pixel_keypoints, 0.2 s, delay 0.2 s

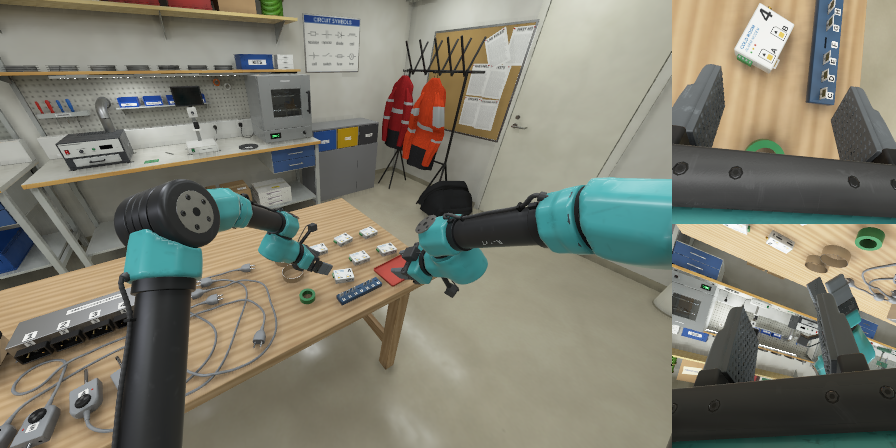R 185 112 694, -39 20 90, -50 77 -39, 48. L -53 134 876, 70 35 63, 50 38 -77, 86. Camera 722, 0 -84 -54

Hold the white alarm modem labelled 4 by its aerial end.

R577542590548543561545569565 L480534587506568574498545563
